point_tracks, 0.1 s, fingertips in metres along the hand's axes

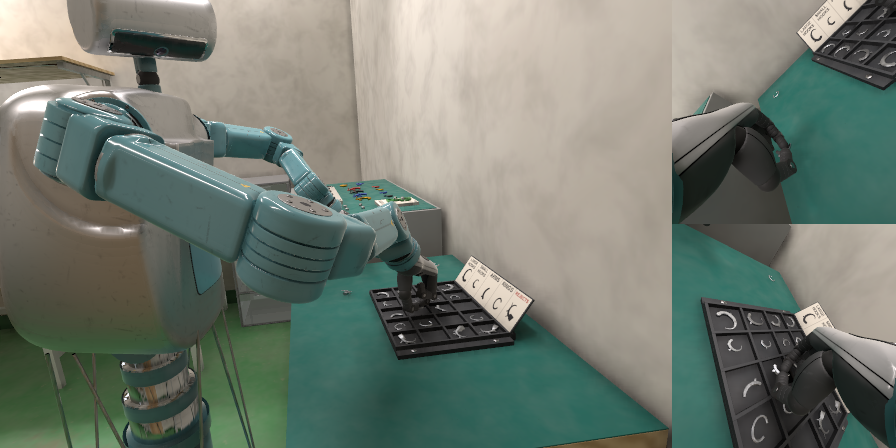R 161 169 774, 8 97 23, 76 -21 62, 0, tips 18 38 106, 19 53 108, 7 45 63. L 59 94 1054, 8 97 23, -99 10 -9, 0, tips 18 -38 106, 19 -53 108, 7 -44 67. Base. Camera 372, -8 -97 -23
0: (416.3, 251.3, 0.745)
1: (415.0, 312.0, 0.767)
2: (421.5, 308.5, 0.780)
3 thumb: (0.018, 0.038, 0.106)
4 index: (0.019, 0.053, 0.108)
5 middle: (0.007, 0.045, 0.063)
10: (354.1, 214.2, 1.026)
11: (353.4, 258.9, 1.053)
12: (360.9, 258.0, 1.055)
13 thumb: (0.018, -0.038, 0.106)
14 index: (0.019, -0.053, 0.108)
15 middle: (0.007, -0.044, 0.067)
base: (0.000, 0.000, 0.000)

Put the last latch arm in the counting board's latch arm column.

0: (416.6, 253.8, 0.747)
1: (415.3, 314.3, 0.769)
2: (421.8, 310.7, 0.781)
3 thumb: (0.018, 0.037, 0.106)
4 index: (0.019, 0.054, 0.108)
10: (363.3, 215.4, 0.996)
11: (362.3, 261.2, 1.024)
12: (370.1, 260.6, 1.024)
13 thumb: (0.018, -0.039, 0.105)
14 index: (0.019, -0.051, 0.106)
